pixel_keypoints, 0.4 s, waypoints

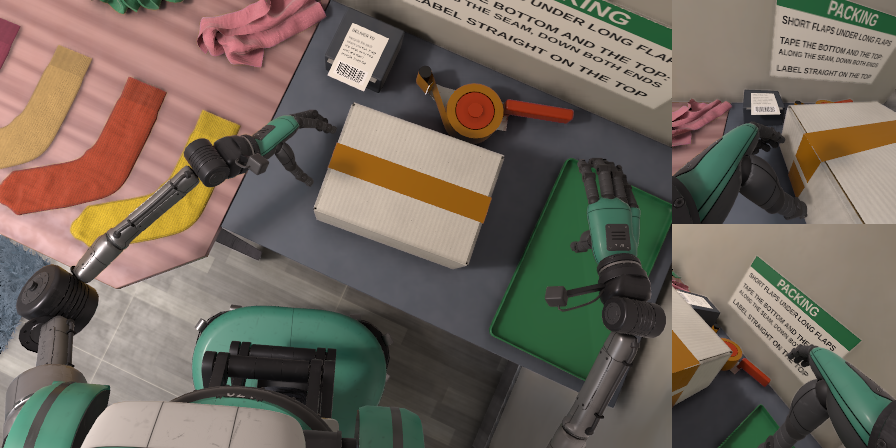R 398 -31 1008, 1 -31 95, 0 -95 -31, 96, tips 15 -23 117, 21 116 118, 4 117 119, -12 118 116, -28 112 97. L -33 -128 1134, 67 34 66, -36 93 -11, 90, tips 14 5 124, 21 -99 126, 4 -99 125, -13 -100 122, -28 -98 106. Base. Camera 1199, -1 -12 -99

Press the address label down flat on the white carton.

R769506509735523507743421509t500500500i500500500m500500500r500500500l499503498 L433351502471433501491356501t500500500i500500500m500500500r500500500l500499500 B500500500
